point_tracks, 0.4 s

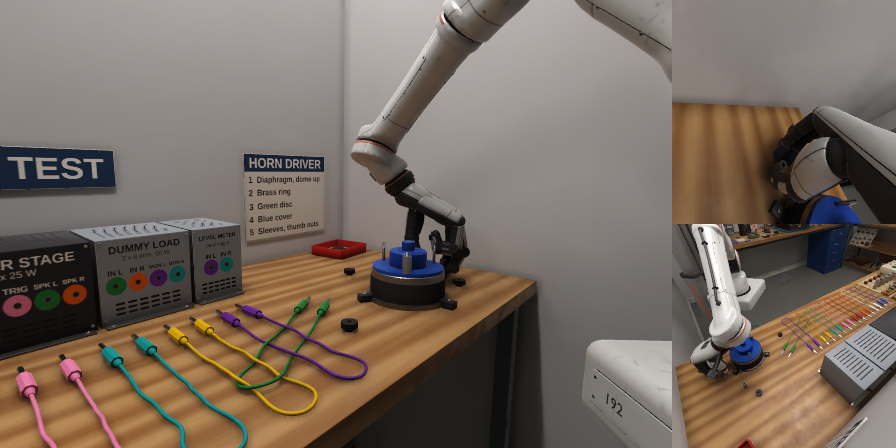R 213 98 819, 0 99 14, 100 0 2, 21, tips 21 46 177, 34 88 179, 9 88 178, -14 57 94, -30 56 84. Base. Camera 1038, 0 -99 -14
0: (433.7, 213.2, 0.802)
1: (422.5, 267.4, 0.818)
2: (440.8, 267.3, 0.819)
3: (0.021, 0.046, 0.177)
4: (0.034, 0.088, 0.179)
5: (0.009, 0.088, 0.178)
6: (-0.014, 0.057, 0.094)
7: (-0.030, 0.056, 0.084)
base: (0.000, 0.000, 0.000)

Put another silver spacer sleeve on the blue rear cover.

0: (433.9, 213.1, 0.802)
1: (423.6, 267.3, 0.819)
2: (439.9, 267.3, 0.819)
3: (0.021, 0.049, 0.177)
4: (0.034, 0.083, 0.179)
5: (0.009, 0.085, 0.178)
7: (-0.031, 0.056, 0.084)
